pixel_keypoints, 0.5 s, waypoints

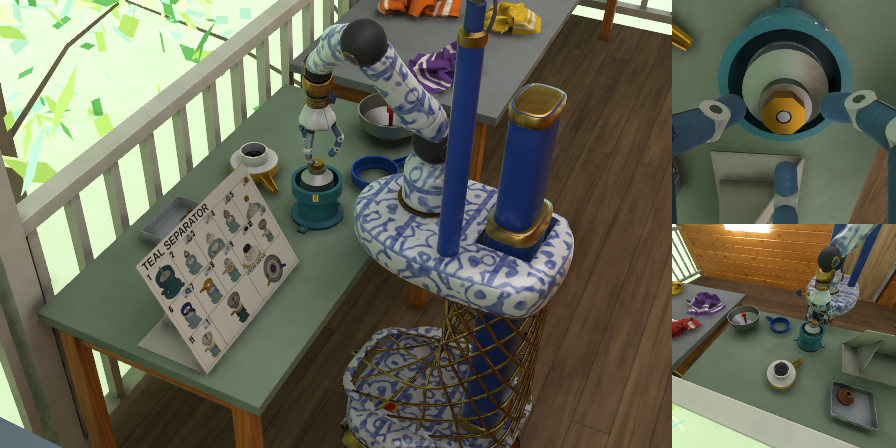R -49 -184 2259, -2 77 64, 60 52 -61, 57, tips 0 -37 146, 32 17 147, -31 20 147. Base. Camera 2242, 1 -77 -64

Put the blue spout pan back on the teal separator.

R500298504476346506522371501t500464500i530519500m470516500 B500500500
